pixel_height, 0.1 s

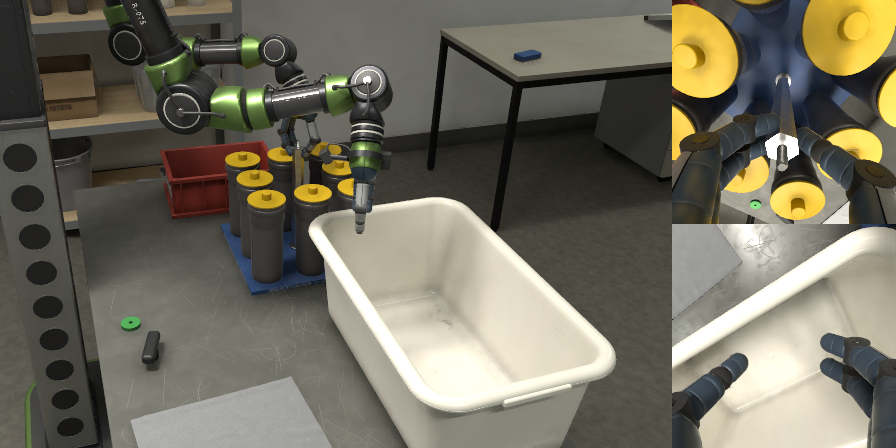R 74 705 1249, -1 100 0, 9 0 100, 61, tips 0 -39 145, 12 39 147, -12 38 146. L -58 760 1646, -1 100 -2, 78 0 -63, 14, tips 0 17 144, 12 -12 145, -12 -17 146. Base. Camera 1038, 2 50 86, 100 -4 0

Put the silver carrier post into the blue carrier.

R360214333500500500501t500500500i500500500m500500500 L298150278500518500487t500477489i500512495m500522490 B500500500
